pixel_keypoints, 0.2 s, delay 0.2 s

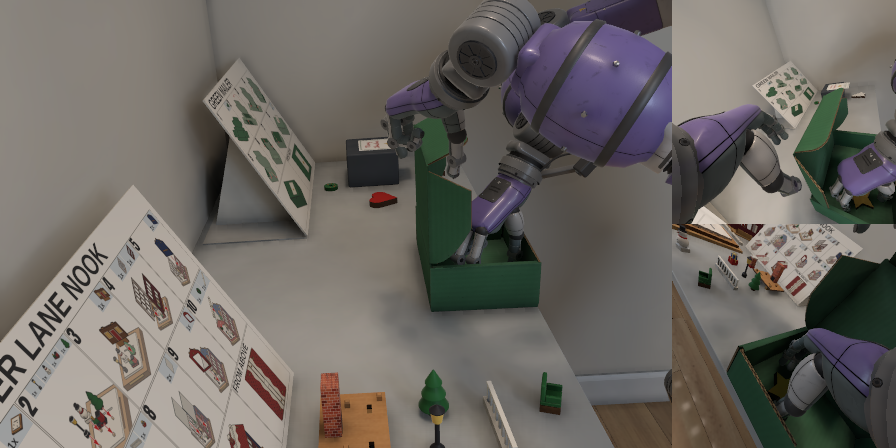R 228 70 952, 5 92 39, -88 23 -43, 61, tips 15 6 124, 24 82 126, 7 81 126, -10 40 65. L 117 -86 819, 13 73 67, 68 42 -60, 62, tips 15 -8 124, 24 -85 125, 7 -85 125, -10 -40 67. Base. Camera 1273, -7 -91 -40

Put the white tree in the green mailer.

R657392483680500487625523481t500493500i500513499m500513500r500500500 L587272500618417498566380501i500500500m500500500r500500500
